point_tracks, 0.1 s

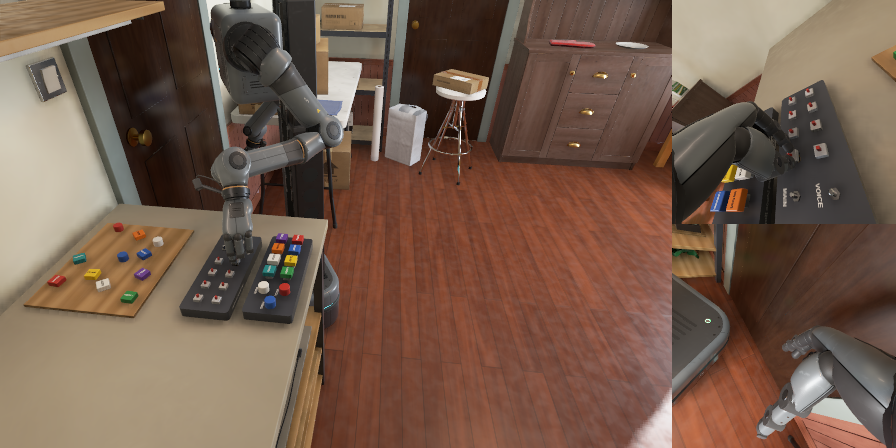R -402 -238 1887, 22 74 63, -90 40 -15, 96, tips 17 -13 122, 29 106 123, 6 107 125, -18 107 121. L -240 78 956, 0 85 53, -23 -51 83, 0, tips 16 -36 124, 24 -56 125, 6 -44 75, -13 -40 67. Base. Camera 1468, 1 -82 -58
0: (241.4, 151.5, 1.811)
1: (262.1, 168.5, 1.896)
2: (239.4, 177.8, 1.878)
3: (0.017, -0.013, 0.122)
4: (0.029, 0.106, 0.123)
5: (0.006, 0.107, 0.125)
6: (-0.018, 0.107, 0.121)
10: (229.0, 212.3, 0.892)
11: (235.7, 252.8, 0.964)
12: (235.9, 257.6, 0.947)
13: (0.016, -0.036, 0.124)
14: (0.024, -0.056, 0.125)
15: (0.006, -0.044, 0.075)
16: (-0.013, -0.040, 0.067)
base: (0.000, 0.000, 0.000)

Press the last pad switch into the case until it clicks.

0: (241.3, 151.5, 1.810)
1: (262.1, 168.5, 1.895)
2: (239.3, 177.8, 1.877)
10: (230.6, 219.2, 0.905)
11: (237.2, 258.4, 0.977)
12: (237.4, 263.3, 0.961)
13: (0.017, -0.036, 0.124)
14: (0.024, -0.057, 0.125)
